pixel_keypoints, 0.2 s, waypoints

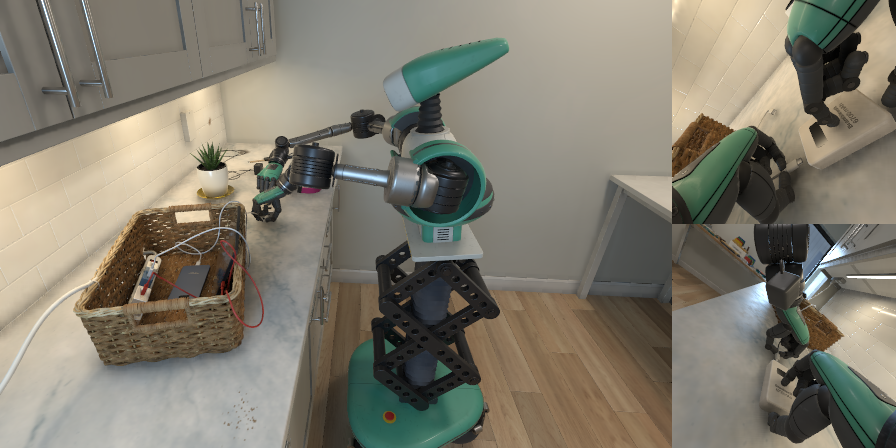R -227 -83 1336, -9 98 17, -20 14 -97, 25, tips 15 19 124, 15 74 126, 7 44 74, -10 40 66, -21 39 60. L -237 -3 1233, -13 95 28, 99 10 9, 0, tips 17 -37 107, 20 -51 108, 6 -45 63, -10 -42 56, -22 -42 51. Base. Camera 1494, 1 -88 -47

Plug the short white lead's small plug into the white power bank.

R438419502438468500434470508t500500500i500499501m500499500r500500500l500500500 L430444504432498504422496503t501494497i501506497m500501501r500500500l500500500 B500500500
